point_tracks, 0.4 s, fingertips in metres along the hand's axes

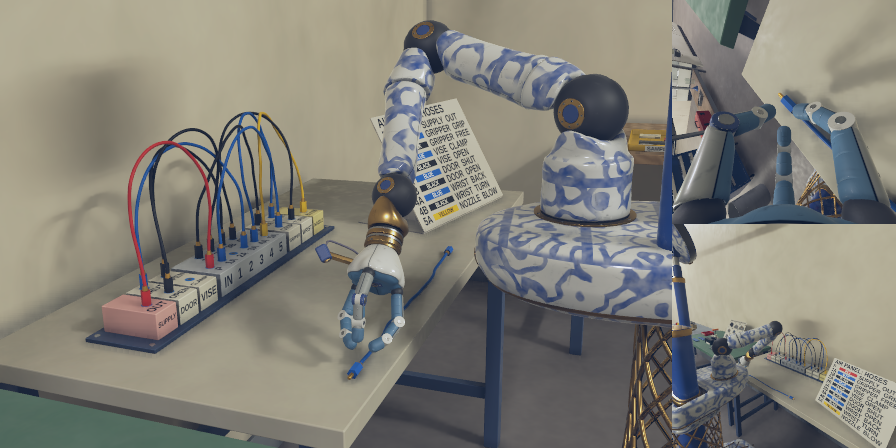R 39 171 1156, -23 86 -45, 28 50 82, 24, tips 0 -20 147, 18 10 147, -17 10 147. Base. Camera 530, -3 -96 -27
0: (377.2, 266.2, 1.210)
1: (357.1, 331.8, 1.138)
2: (364.4, 342.9, 1.174)
3 thumb: (0.000, -0.020, 0.147)
4 index: (0.018, 0.010, 0.147)
5 middle: (-0.017, 0.010, 0.147)
base: (0.000, 0.000, 0.000)

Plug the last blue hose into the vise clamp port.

0: (373.2, 286.5, 1.197)
1: (352.1, 354.0, 1.125)
2: (359.7, 364.5, 1.161)
3 thumb: (0.000, -0.019, 0.147)
